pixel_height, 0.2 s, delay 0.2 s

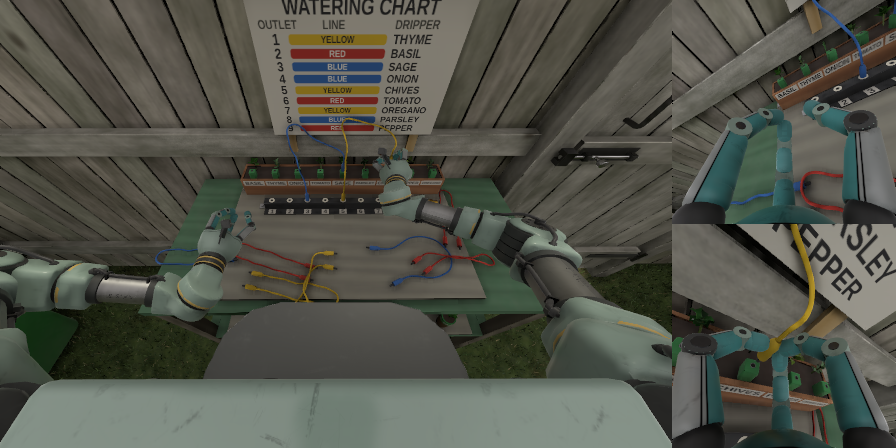R 199 464 629, 18 15 97, 98 -10 -16, 8, tips 0 -26 131, 4 -1 133, -5 -3 133. L -277 474 386, -1 17 99, 100 -1 1, 17, tips 0 34 147, 8 -4 147, -6 -3 146. Base. Head 0 53. Camera 636, 0 80 60, 100 0 0

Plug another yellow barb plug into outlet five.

R395158157499502500513t500509496i479492481m522493481 L225217162507501501499t500500500i500500499m501500500 B500500500 E500500
